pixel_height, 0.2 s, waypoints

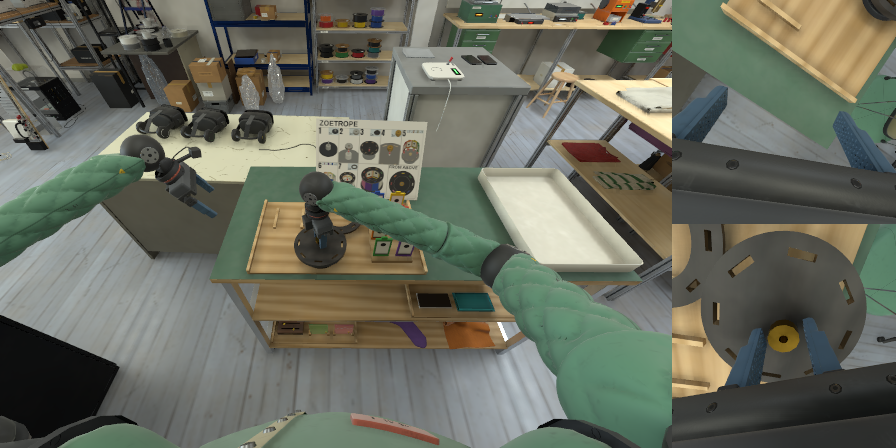R -48 651 513, 1 100 0, 40 -1 -92, 39. L -382 549 582, 41 90 16, 37 0 -93, 110. Base. Head 0 48. Camera 743, 0 75 66, 100 0 0

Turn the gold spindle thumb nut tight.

R319238092499447501500 L209199194 B500500500 E500500
